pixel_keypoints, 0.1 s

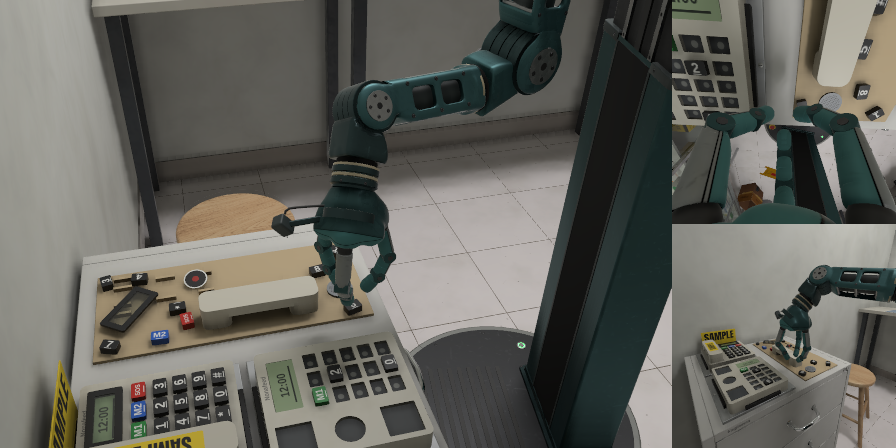R 21 84 931, 0 82 58, 23 -56 79, 27, tips 0 -22 152, 19 11 152, -19 11 153. Base. Camera 696, 0 -81 -58

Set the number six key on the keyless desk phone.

R517478534508599532523567531t500500500i500500500m500500500
